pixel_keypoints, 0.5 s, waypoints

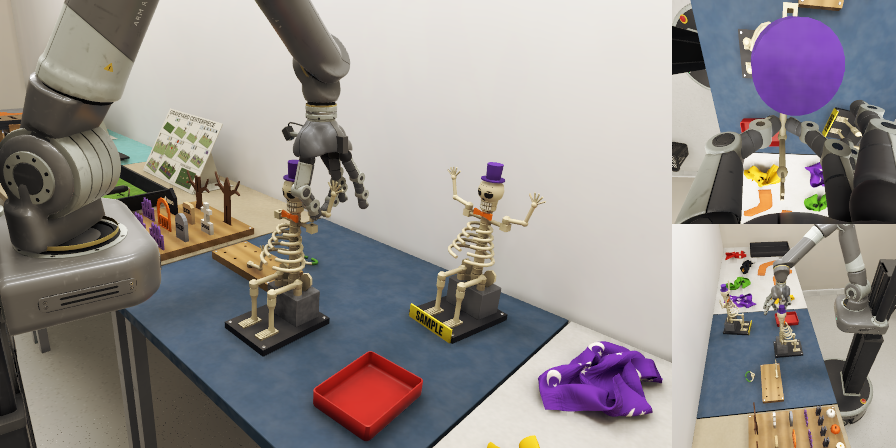R -30 -34 1004, -1 93 36, 70 -25 67, 3, tips 0 -16 175, 30 95 176, 0 11 177, -30 95 176. Base. Camera 636, 5 -93 -37

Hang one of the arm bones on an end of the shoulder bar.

R484393503481481506487478502t500512494i500500500m500481491r500500500 B500500500
